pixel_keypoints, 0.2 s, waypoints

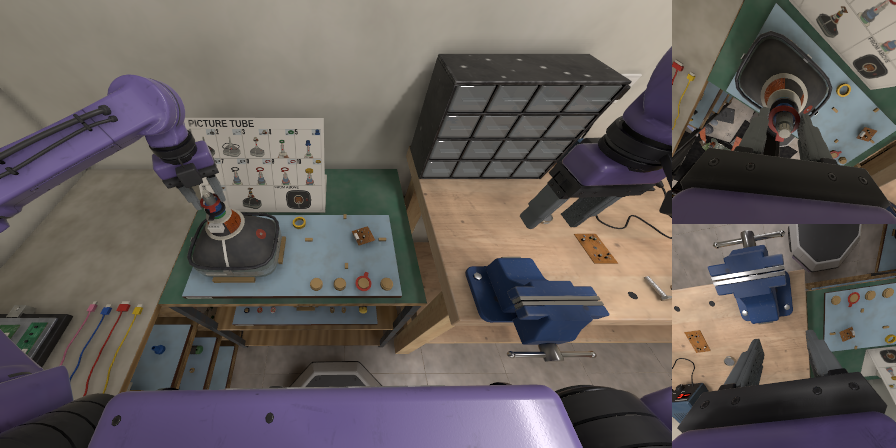R 344 -11 383, 0 58 81, -100 4 -3, 60. L -285 -58 538, 0 59 81, 88 -38 27, 42. Base. Camera 1401, 0 -58 -81

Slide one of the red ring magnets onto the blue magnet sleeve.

R787396500 L345398508385457501361466512 B500500500
